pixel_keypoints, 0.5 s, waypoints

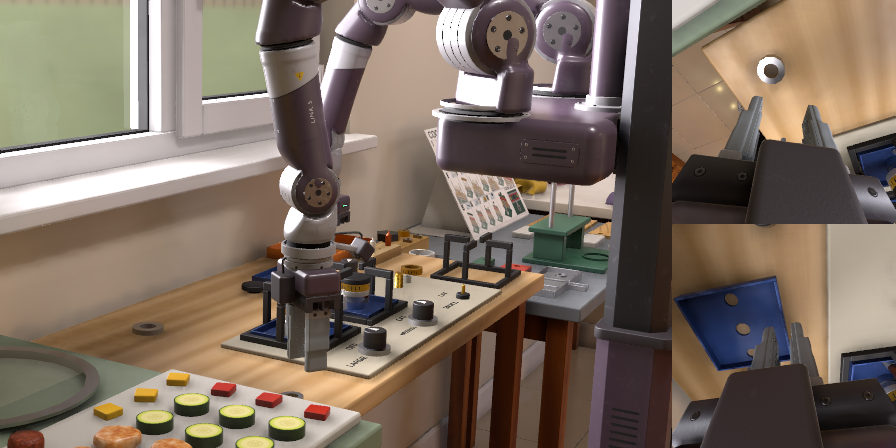R -30 66 1953, -3 98 20, 89 12 -45, 17. L -38 172 1401, -2 98 22, -44 -20 88, 45. Base. Camera 514, 3 -98 -21

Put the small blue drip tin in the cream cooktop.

R485456500474550500492554500 L456583479445705479464729478 B500500500
